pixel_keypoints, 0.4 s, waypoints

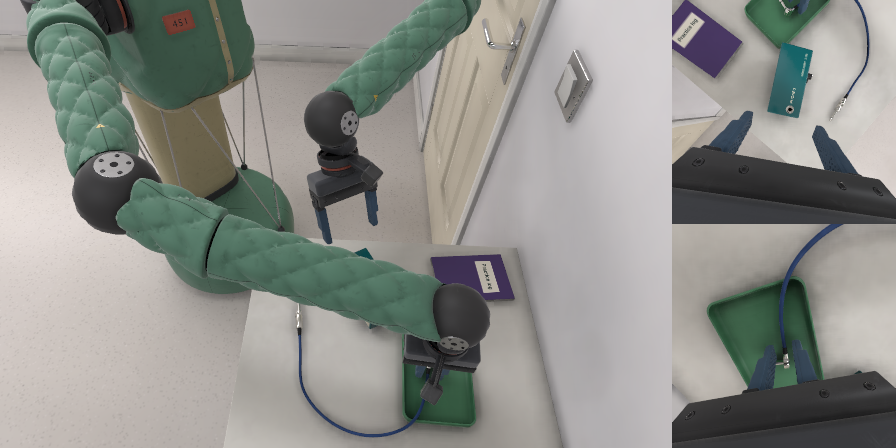R 161 253 792, -1 61 79, -99 -12 8, 24. L 26 6 847, 16 83 53, -89 35 -28, 84. Camera 808, 1 -61 -79

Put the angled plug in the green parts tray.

R615650429623702437573692440 L503416501488518500537488501
